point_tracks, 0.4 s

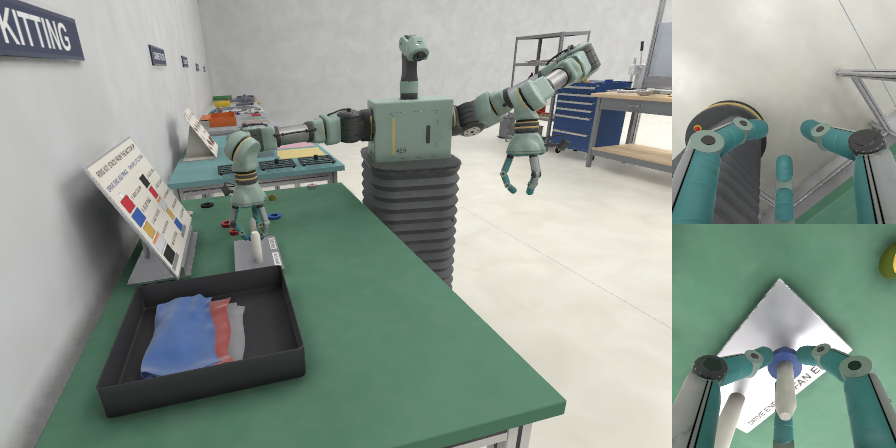R -231 28 1134, 4 93 36, 90 -20 40, 29, tips 0 -21 146, 19 11 146, -21 11 146. L 517 -97 1113, 6 98 20, 5 20 -98, 38, tips 0 27 146, 23 -13 146, -23 -13 146. Base. Camera 481, -5 -93 -37
0: (247.0, 191.8, 1.090)
1: (243.7, 234.8, 1.124)
2: (260.7, 231.2, 1.143)
3: (0.000, -0.021, 0.146)
4: (0.019, 0.011, 0.146)
5: (-0.021, 0.011, 0.146)
10: (525.0, 143.0, 1.089)
11: (529.0, 188.7, 1.085)
12: (518.4, 186.4, 1.142)
13: (0.000, 0.027, 0.146)
14: (0.023, -0.013, 0.146)
15: (-0.023, -0.013, 0.146)
base: (0.000, 0.000, 0.000)

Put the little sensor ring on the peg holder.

0: (247.3, 195.7, 1.094)
1: (246.5, 237.9, 1.131)
2: (258.5, 235.3, 1.145)
3: (0.000, -0.013, 0.143)
4: (0.010, 0.004, 0.142)
5: (-0.011, 0.006, 0.142)
10: (524.8, 143.0, 1.090)
11: (528.9, 188.7, 1.085)
12: (518.3, 186.4, 1.142)
13: (0.000, 0.028, 0.146)
15: (-0.024, -0.013, 0.146)
